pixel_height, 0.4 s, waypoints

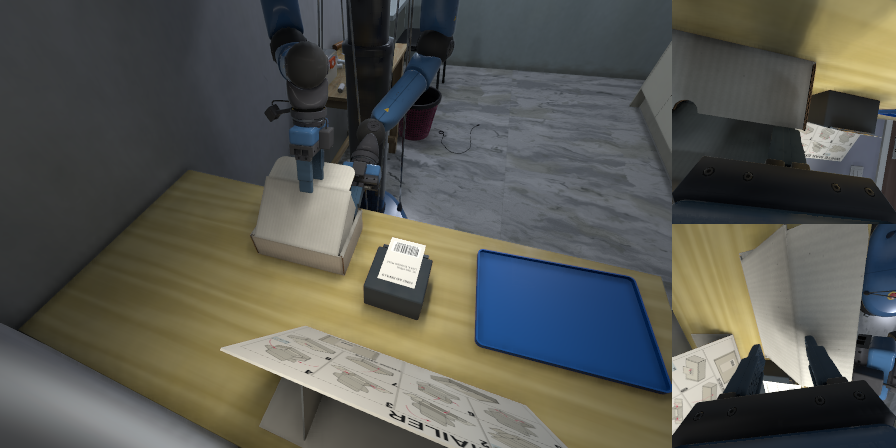R -85 439 523, -7 97 -24, 28 25 93, 55. L -2 554 531, -27 40 -88, 96 0 -29, 0. Base. Camera 635, -6 75 66, 100 7 0

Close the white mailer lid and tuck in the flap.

R304170247482505506499 L355206098500502500500 B500500500
